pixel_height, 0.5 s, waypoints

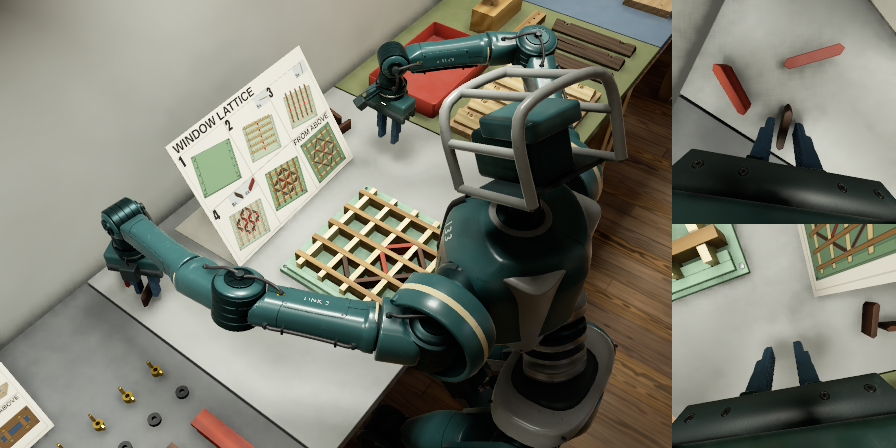R 108 1083 1270, 0 100 0, -74 0 67, 27. L -398 1136 865, 0 100 0, 98 0 -19, 26. Base. Camera 1161, -1 74 67, 100 1 0

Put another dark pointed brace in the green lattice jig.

R387134078 L147288024500500500474 B500500500
